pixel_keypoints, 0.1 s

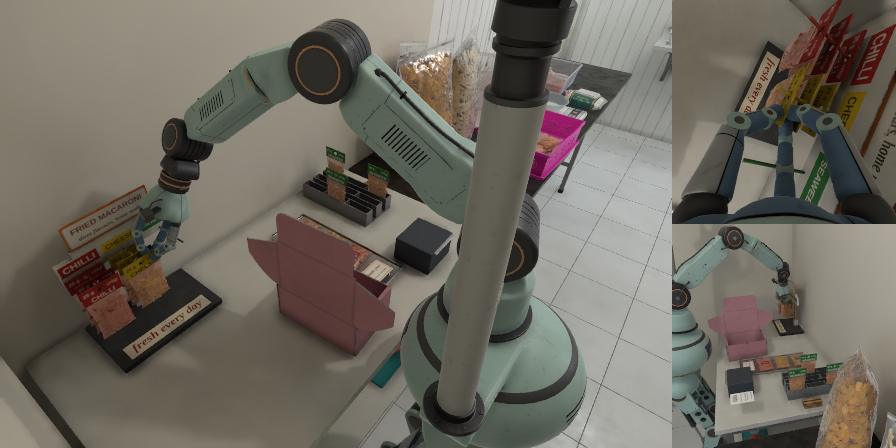R -383 58 918, -39 87 29, -77 -49 42, 2, tips 0 -9 147, 7 6 147, -6 6 147. Base. Camera 837, 1 -78 -62

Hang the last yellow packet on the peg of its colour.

R333464500321545498313535502t500495500i505502500m496502500 B500500500
